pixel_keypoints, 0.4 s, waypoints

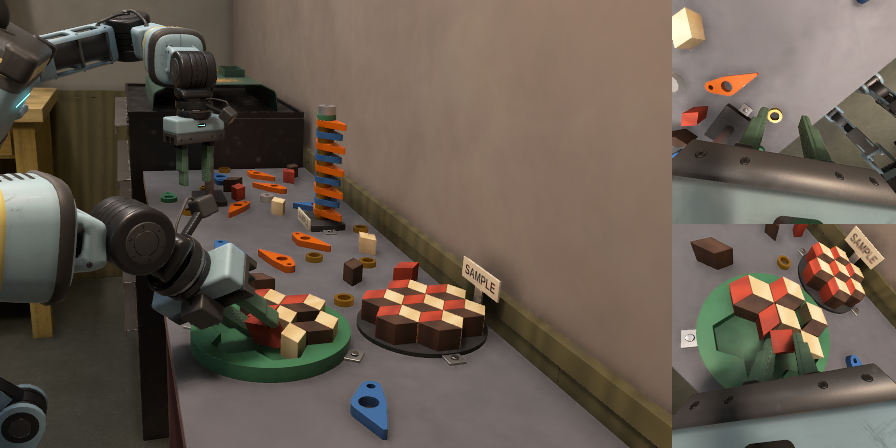R -95 118 810, 54 52 66, 84 -36 -41, 26. L -278 -92 1312, -5 95 30, -68 19 -70, 43. Base. Camera 401, 5 -95 -30

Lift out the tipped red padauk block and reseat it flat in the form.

R355515504405608496432593499 L358339500 B500500500
